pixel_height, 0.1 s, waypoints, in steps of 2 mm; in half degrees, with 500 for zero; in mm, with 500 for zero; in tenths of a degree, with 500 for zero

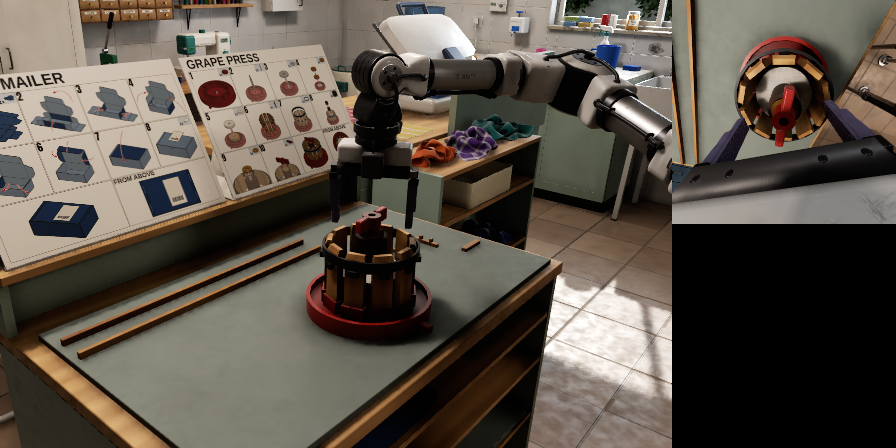R 63 352 904, -1 100 0, 99 1 -16, 106. Base. Camera 1412, 1 37 93, 100 -2 0

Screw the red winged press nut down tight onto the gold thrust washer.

R372216530500499499504 B500500500
